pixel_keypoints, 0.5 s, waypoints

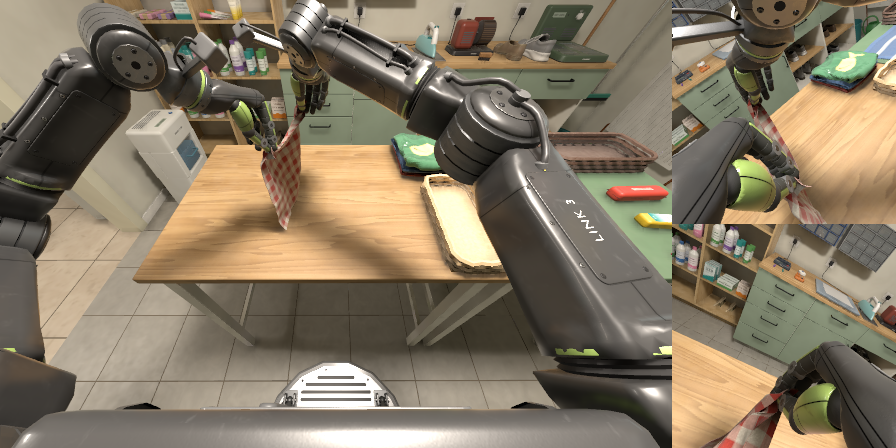R -85 -284 553, -18 47 86, 8 -87 49, 0, tips 14 54 119, 22 55 125, 4 55 125, -12 51 122, -27 52 109. L -135 -155 446, 27 62 74, -37 77 -52, 0, tips 15 -44 123, 22 -52 126, 8 -51 127, -13 -47 121, -28 -49 109. Base. Head 0 50. Camera 481, 0 -64 -77

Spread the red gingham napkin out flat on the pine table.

R455228470454317480455309479t505518490i497483492m501492496r500500500l500500500 L377261467t504469483i496520490m497512493r500499500l500500500 B500500500
